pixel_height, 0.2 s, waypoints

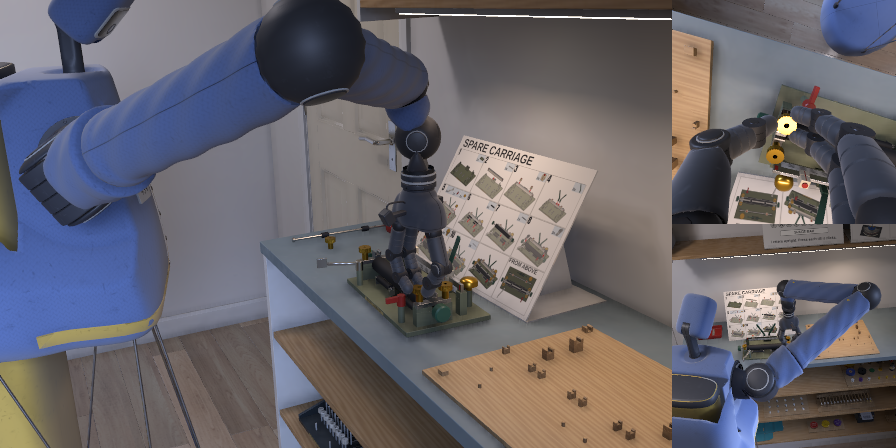R 125 503 1221, 0 100 1, -56 0 83, 14, tips 0 -19 176, 15 17 177, -15 17 178. Base. Camera 597, -1 30 95, 100 5 0

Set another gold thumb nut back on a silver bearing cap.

R419283094500550500486t500506498i500495498m500494498 B500500500
